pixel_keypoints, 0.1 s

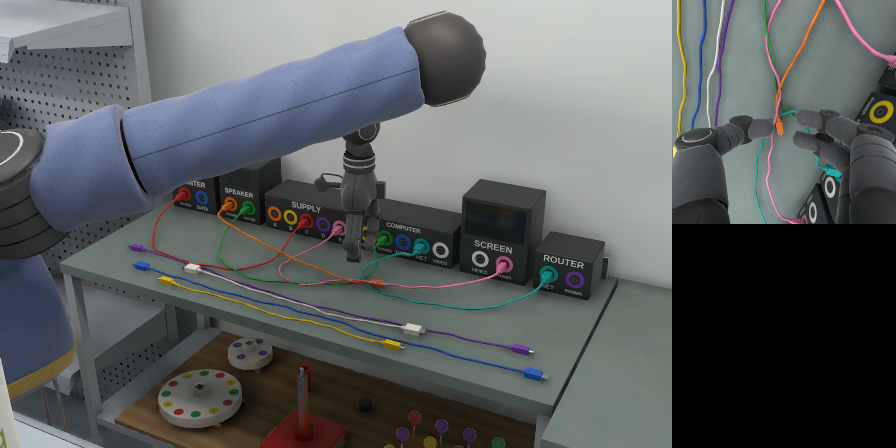R 46 56 1659, 1 90 43, 24 -42 87, 23, tips 0 -23 158, 15 22 160, -15 22 160. Base. Camera 824, -2 -91 -42

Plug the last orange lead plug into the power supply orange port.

R503459511500547512509534510t500500500m500501500 B500500500
